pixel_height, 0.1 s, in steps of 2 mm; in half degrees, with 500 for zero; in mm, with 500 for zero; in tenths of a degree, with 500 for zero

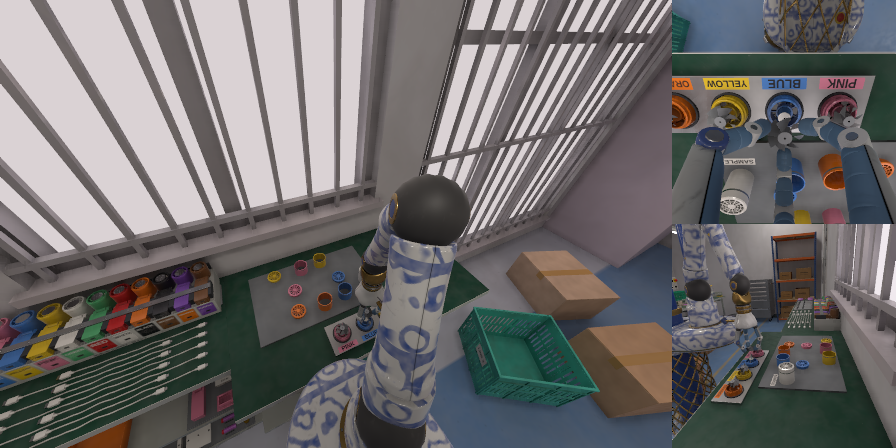R 105 704 398, 0 100 0, -100 0 10, 35, tips 0 -25 146, 23 13 146, -21 13 146. Base. Camera 1549, 0 63 77, 100 0 0

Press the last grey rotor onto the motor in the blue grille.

R366310422500500500485t500513495i483492493m516491492 B500500500
